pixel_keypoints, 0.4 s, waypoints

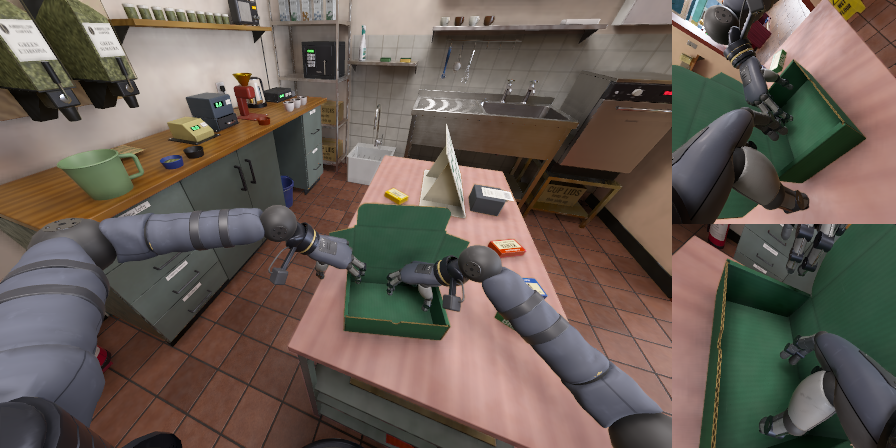R 194 200 607, 1 78 63, -81 -36 46, 79, tips 15 0 124, 24 93 125, 6 94 125, -10 40 65, -21 39 59. L 9 133 571, 11 62 77, -99 -1 15, 79, tips 15 0 125, 24 -94 126, 6 -94 125, -10 -41 66, -22 -39 59. Base. Camera 596, 0 -77 -64

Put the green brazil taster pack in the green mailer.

R598542420606611414567573444t500500500i500501500r500500500l500500501 L497540500482575501523578499i500500500m500500500r500500500l500500500 B500500500
